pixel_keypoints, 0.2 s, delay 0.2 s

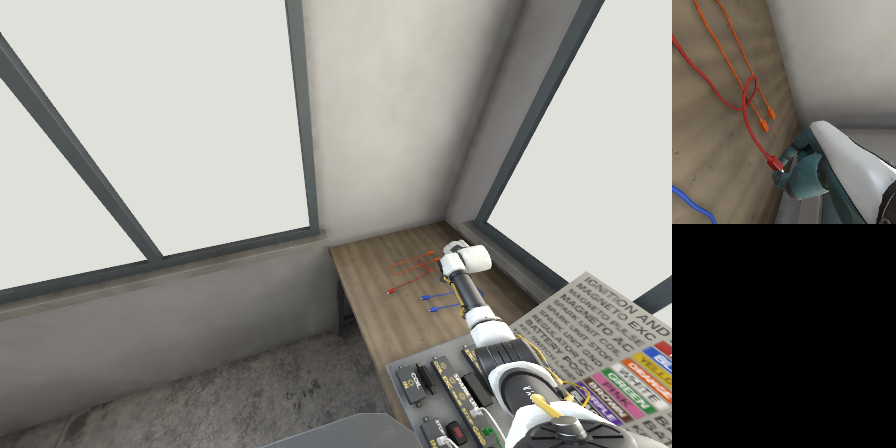R 470 145 865, 57 49 66, -34 -59 73, 1, tips 15 36 124, 16 58 126, 7 45 62, -10 43 56, -22 41 51. Base. Camera 738, -1 -77 -63

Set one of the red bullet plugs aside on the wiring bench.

R610546529618564531616562522t500509498i501491497m500500500r500500500l501499501 B500500500
